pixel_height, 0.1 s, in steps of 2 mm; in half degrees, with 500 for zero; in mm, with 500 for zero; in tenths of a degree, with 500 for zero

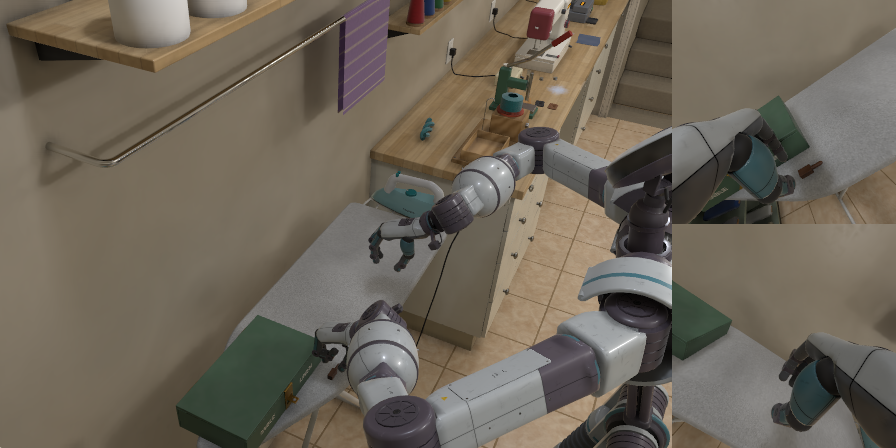R 166 1130 1391, -15 98 9, -88 -17 44, 40, tips 21 28 153, 30 88 155, 6 88 155. L 20 1251 1134, -6 100 3, 88 7 -47, 14, tips 21 -34 153, 23 -82 155, 9 -55 92. Base. Camera 2210, 1 59 81, 100 -2 0

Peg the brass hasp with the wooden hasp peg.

R387260540500500500501t500500500m500500500 L333362470501499502499t500500500i500500500m500500500 B500500500
